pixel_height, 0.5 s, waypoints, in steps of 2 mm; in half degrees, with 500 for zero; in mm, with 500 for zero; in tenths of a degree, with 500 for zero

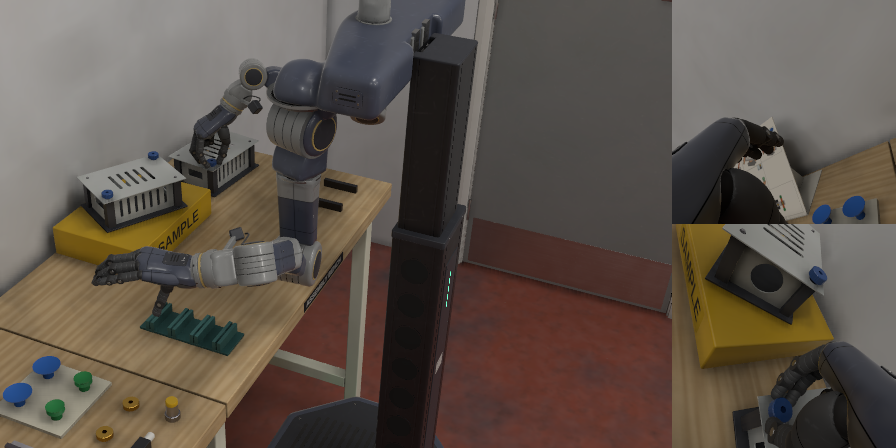R -265 1054 1935, 1 100 0, -92 1 -39, 17, tips 16 33 123, 23 64 124, 6 65 125, -10 40 62, -21 39 56. L -321 933 1232, -64 77 4, 77 64 -4, 96, tips 15 12 123, 21 -106 124, 4 -106 125, -13 -107 122, -28 -104 102. Base. Camera 2009, 2 54 84, 100 -4 0

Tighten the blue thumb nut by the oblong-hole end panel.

R211159478501624500485t500513496i499493499m500491497r500500496l500501496 L129291538500500500500 B500500500
